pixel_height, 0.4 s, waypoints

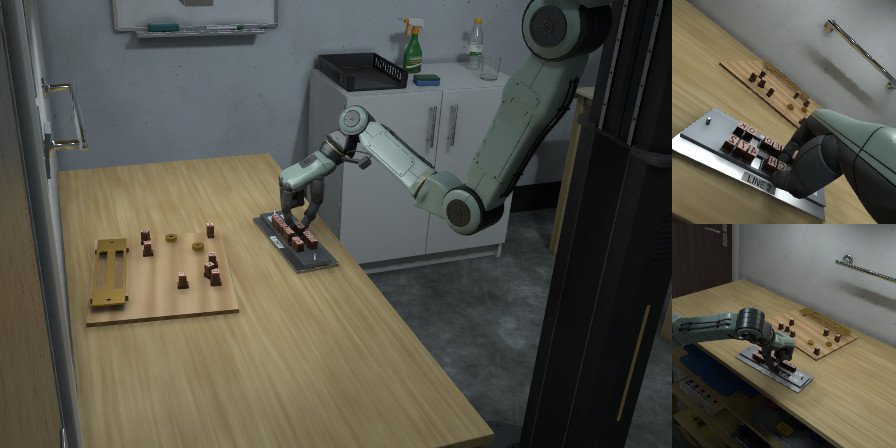R -57 732 1525, -8 100 -3, -94 -8 -32, 5, tips 19 39 149, 21 72 151, 8 54 75, -13 52 68. Base. Camera 774, 2 43 90, 100 -4 0

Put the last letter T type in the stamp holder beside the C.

R295213062500500500506t500496500i499505500m500499508r500497508 B500500500
